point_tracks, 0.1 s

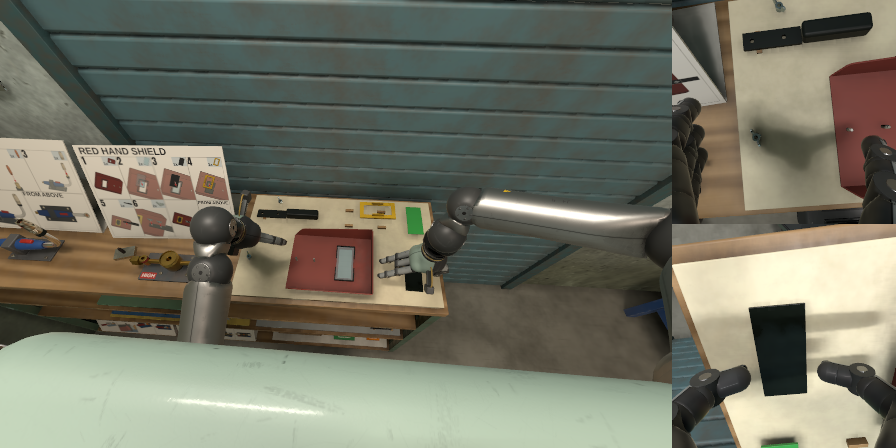R 231 140 763, -2 50 86, -100 -9 3, 50, tips 0 -34 130, 23 103 129, 0 33 132, -23 98 133. L -217 30 713, 2 10 99, 97 24 -4, 126, tips 0 76 145, 23 -74 147, 0 -74 147, -23 -74 147. Base. Head 4 57. Camera 771, 0 -54 -84
0: (428.5, 255.1, 0.659)
1: (427.3, 272.8, 0.762)
2: (402.9, 270.5, 0.764)
3: (0.000, -0.034, 0.130)
4: (0.023, 0.103, 0.129)
5: (0.000, 0.033, 0.132)
6: (-0.023, 0.098, 0.133)
10: (237.0, 230.9, 0.594)
11: (280.3, 240.8, 0.710)
12: (228.4, 227.4, 0.716)
13: (0.000, 0.076, 0.145)
14: (0.023, -0.074, 0.147)
15: (0.000, -0.074, 0.147)
16: (-0.023, -0.074, 0.147)
base: (0.000, 0.000, 0.000)
head: (0.076, 1.001)

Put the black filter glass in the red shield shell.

0: (428.6, 255.1, 0.660)
1: (427.5, 272.9, 0.763)
2: (402.8, 270.5, 0.765)
3: (0.000, -0.035, 0.131)
4: (0.023, 0.103, 0.128)
6: (-0.023, 0.100, 0.131)
10: (237.1, 230.9, 0.594)
11: (280.4, 240.8, 0.710)
12: (228.5, 227.4, 0.716)
head: (0.073, 1.001)
